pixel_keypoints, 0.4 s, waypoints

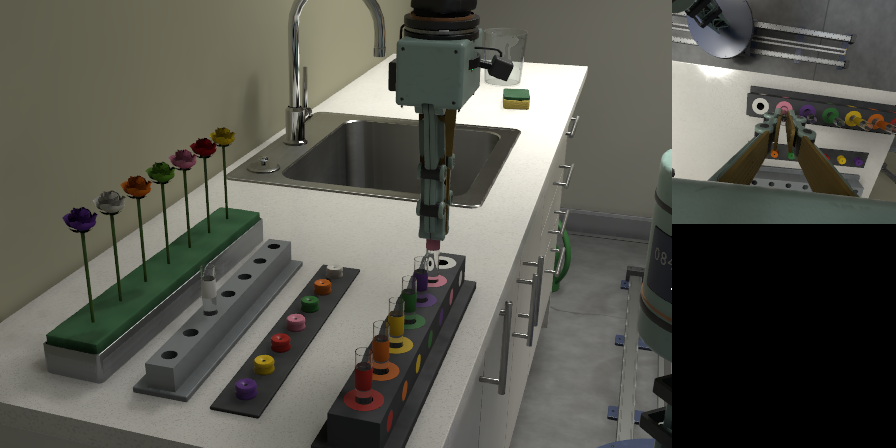R 128 -6 1135, 1 93 38, -33 36 -87, 9. Base. Camera 562, 0 -93 -38

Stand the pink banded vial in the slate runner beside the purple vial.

R599393510597519506594528513 B500500500
